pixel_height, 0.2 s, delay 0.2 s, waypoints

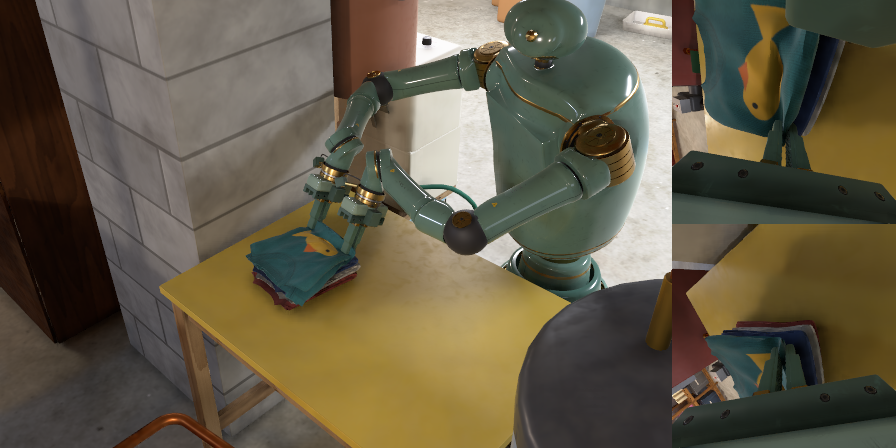R -87 1009 1440, -38 88 -29, 69 47 55, 7. L -4 1012 1339, -37 88 -29, 70 47 54, 7. Base. Camera 1098, -2 58 82, 100 3 0

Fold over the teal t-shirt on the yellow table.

R318232088499502500498 L357255085500501499498 B506499468
